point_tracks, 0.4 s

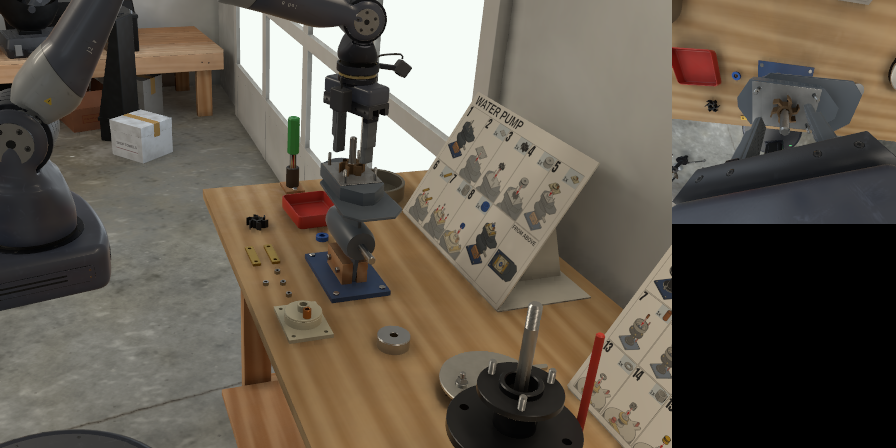R 28 -126 1310, -5 90 43, 67 35 -66, 58. Base. Camera 700, 4 -90 -43
0: (356.0, 80.3, 1.258)
1: (336.3, 142.6, 1.335)
2: (367.5, 155.9, 1.284)
base: (0.000, 0.000, 0.000)

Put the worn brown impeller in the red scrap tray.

0: (355.7, 91.9, 1.265)
1: (336.1, 153.2, 1.343)
2: (367.1, 166.8, 1.292)
